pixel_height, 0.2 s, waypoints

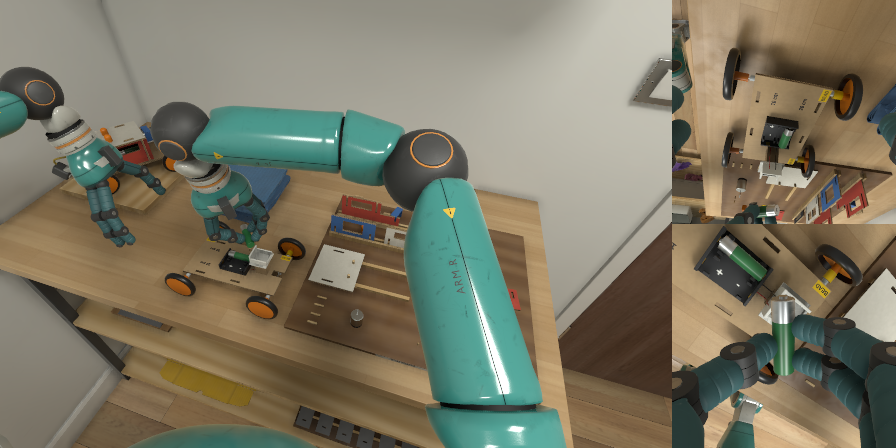R -149 462 434, 15 97 18, 87 -22 44, 8, tips 0 -13 145, 12 12 146, -12 12 146. L -350 457 482, 34 94 -4, 11 0 99, 120, tips 0 69 145, 12 -68 147, -12 -67 147. Base. Camera 621, 2 71 71, 100 -3 0

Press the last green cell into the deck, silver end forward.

R238231158499471497492t500509496i500493497m500493497 L141211164500500500501t500500500i500500500m500500500 B500500500
